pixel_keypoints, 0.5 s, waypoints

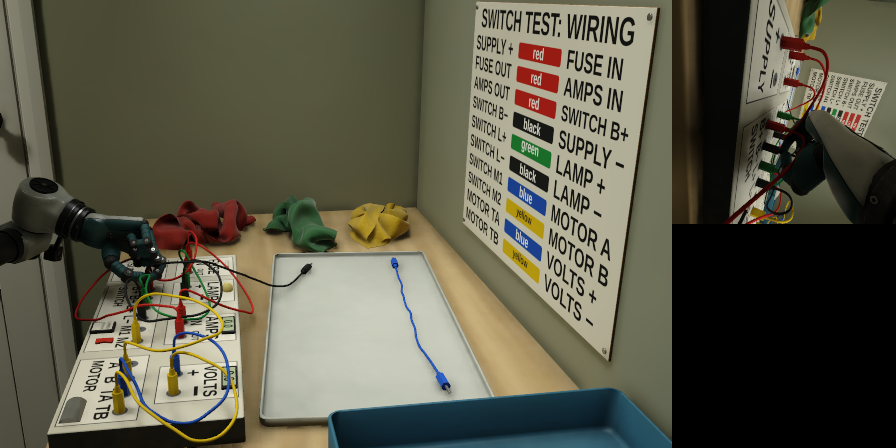R -297 92 1113, 54 70 -46, 77 -21 60, 0, tips 13 39 106, 19 52 109, 7 45 63, -10 43 56, -22 42 51. Base. Camera 503, 0 -95 -31

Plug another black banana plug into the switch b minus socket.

R285505500307588498322582500t505505497i501497495m500500503r500499503l500499502 B500500500
